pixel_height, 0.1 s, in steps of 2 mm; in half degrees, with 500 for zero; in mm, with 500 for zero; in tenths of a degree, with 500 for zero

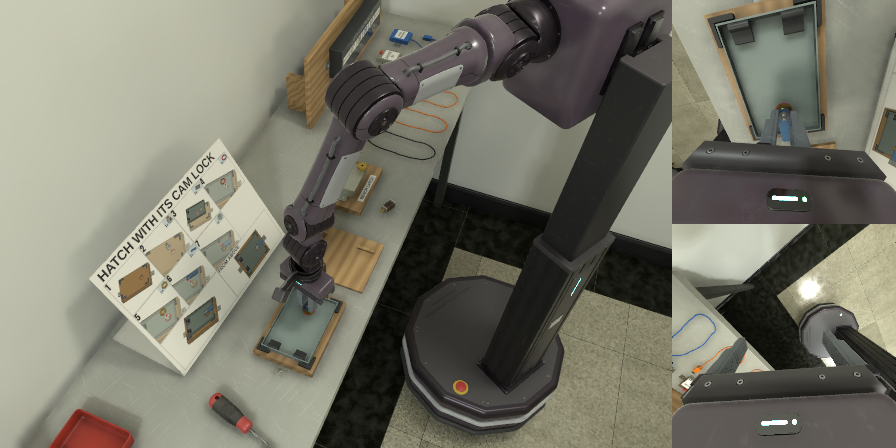R 601 987 1489, 0 100 0, 60 0 -80, 110. L -55 1114 685, 0 100 0, -78 0 62, 15. Base. Camera 2025, 0 78 63, 100 -1 0

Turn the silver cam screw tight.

R542040519 L307302456500495500508 B500500500
